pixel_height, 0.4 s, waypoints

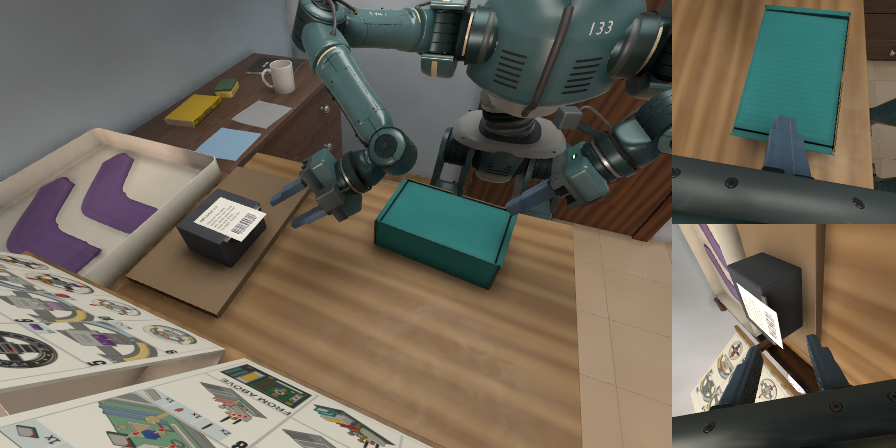R -106 402 417, -85 53 -1, 53 84 -16, 47. L 275 392 395, -59 79 15, 49 21 84, 0. Base. Camera 526, -4 73 69, 100 5 0

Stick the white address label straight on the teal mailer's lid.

R267213122499514513500 L515206134500500500501 B500500500
